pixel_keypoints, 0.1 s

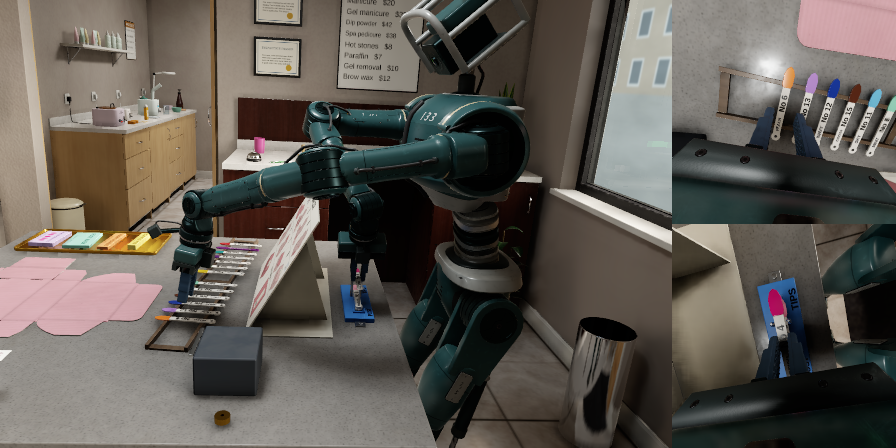R 55 128 1259, -6 79 61, 100 3 6, 12. L -329 152 1115, -24 93 29, 6 -28 96, 28. Base. Camera 547, 5 -96 -28

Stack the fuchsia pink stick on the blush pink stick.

R525520500516576501525577500 L359527500 B500500500
